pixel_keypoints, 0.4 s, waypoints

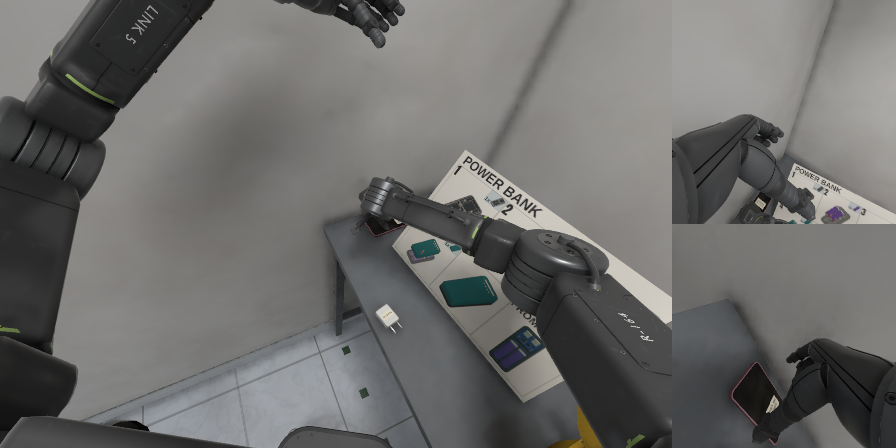R 106 -29 770, 39 46 80, -42 -69 59, 61, tips 13 -11 103, 13 89 104, 5 37 62, -8 33 56, -18 33 50. L 63 -247 358, 77 56 29, -32 74 -59, 81, tips 13 10 103, 18 -89 104, 3 -89 105, -11 -90 102, -24 -88 86. Base. Head 7 50. Camera 1501, 0 -64 -77

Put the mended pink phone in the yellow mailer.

R544455591562501588548475576t500500500i501500500m500500500r500500500l500500500 L474109498 B500500500
